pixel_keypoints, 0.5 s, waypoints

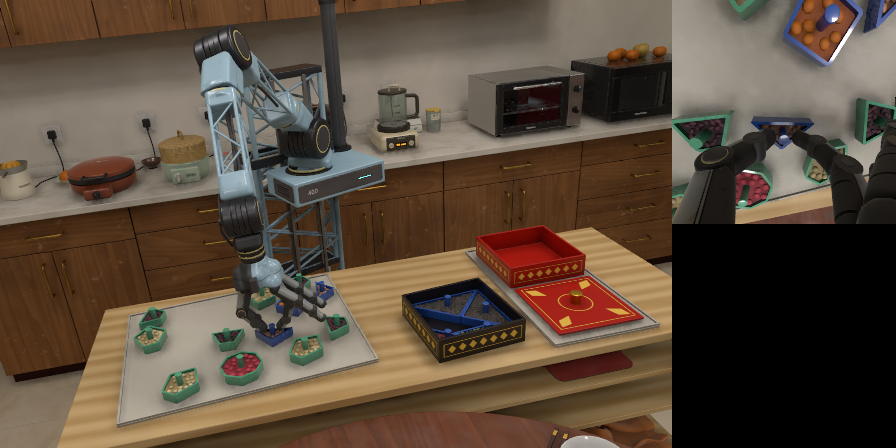R -155 236 1341, 18 91 38, 98 -17 -6, 20, tips 0 -23 176, 30 124 157, 0 21 178, -30 125 157. Base. Camera 782, -9 -92 -39

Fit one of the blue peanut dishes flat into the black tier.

R423581500429647500440645500t500505500i500499501m500493500r500500500
